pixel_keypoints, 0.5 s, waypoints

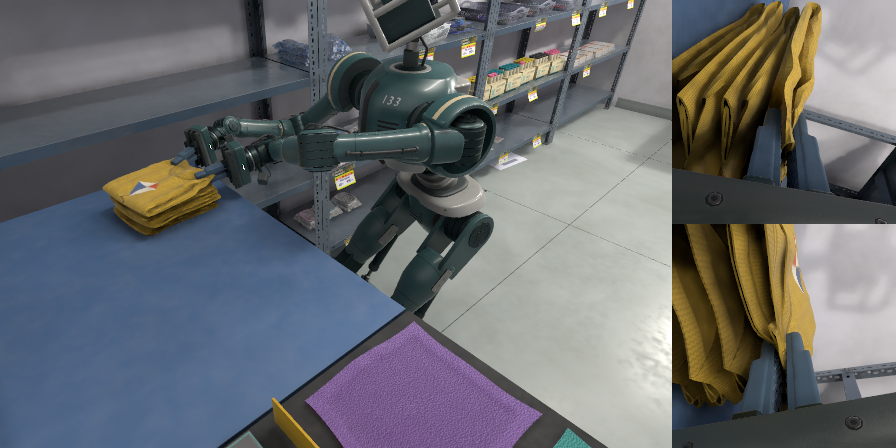R -424 -159 1201, -48 60 -64, -10 -76 -64, 6. L -340 -115 1132, -84 40 -36, -10 -77 -63, 7. Base. Camera 1416, 0 -83 -56

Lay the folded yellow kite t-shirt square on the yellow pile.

R371375500344416501340399497 L408402497363418495367436501 B500500500
